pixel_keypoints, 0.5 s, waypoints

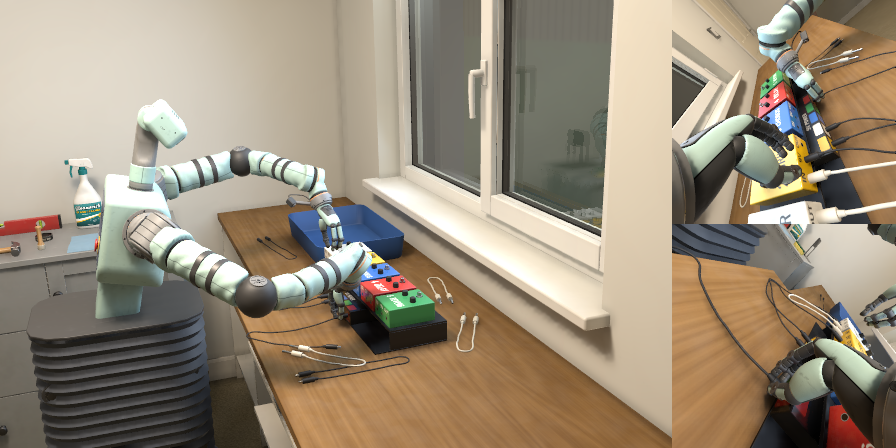R 10 236 1903, 9 95 30, -38 -25 89, 8, tips 15 30 105, 22 50 106, 7 50 106. L -13 62 2073, 5 96 28, -61 -19 77, 19, tips 12 -23 104, 20 -55 105, 6 -55 105. Base. Camera 804, -5 -96 -29

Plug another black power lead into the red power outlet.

R498570499505638496499629502t500494499i499507499m500506499 L492470500491529498498532501t501500500i500500500m500500500
